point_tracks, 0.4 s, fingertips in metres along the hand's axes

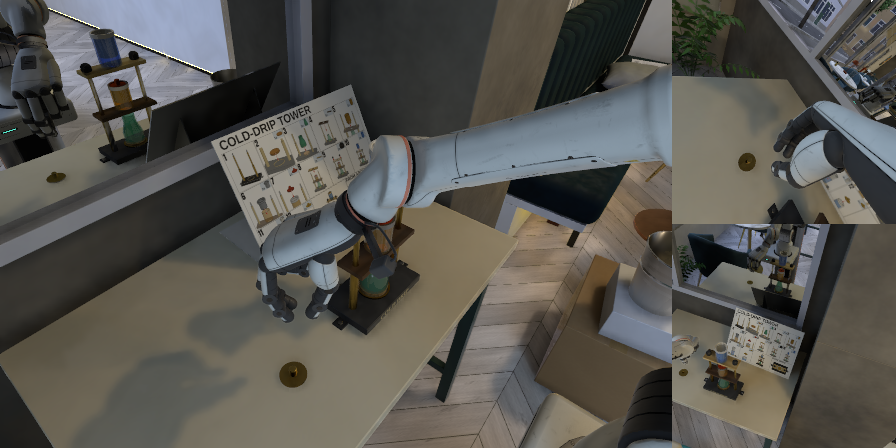R -57 134 683, -2 76 65, -99 -9 8, 15, tips 22 48 177, 34 84 178, 9 85 178, -14 57 94, -30 56 84. Base. Camera 689, 2 -77 -64
0: (296.0, 252.6, 0.606)
1: (310.0, 307.6, 0.682)
2: (288.4, 305.2, 0.685)
3 thumb: (0.022, 0.048, 0.177)
4 index: (0.034, 0.084, 0.178)
5 middle: (0.009, 0.085, 0.178)
6 ring: (-0.014, 0.057, 0.094)
7 little: (-0.030, 0.056, 0.084)
base: (0.000, 0.000, 0.000)

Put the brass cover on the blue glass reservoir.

0: (288.8, 297.8, 0.637)
1: (302.0, 345.9, 0.713)
2: (281.3, 343.8, 0.715)
3 thumb: (0.021, 0.048, 0.176)
5 middle: (0.009, 0.084, 0.178)
